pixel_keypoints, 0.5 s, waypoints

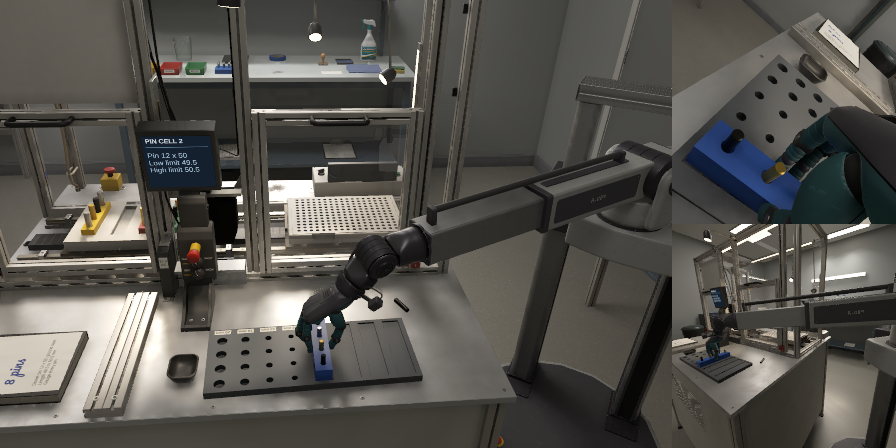R -32 255 1149, -2 88 47, -99 5 -13, 28, tips 16 27 122, 21 70 123, 4 70 123, -12 70 120, -28 68 107. Base. Camera 1718, 2 -87 -49

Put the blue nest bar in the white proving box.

R504579480511651479496652483t504534484i499481495m501488496r500493498l500501500 B500500500
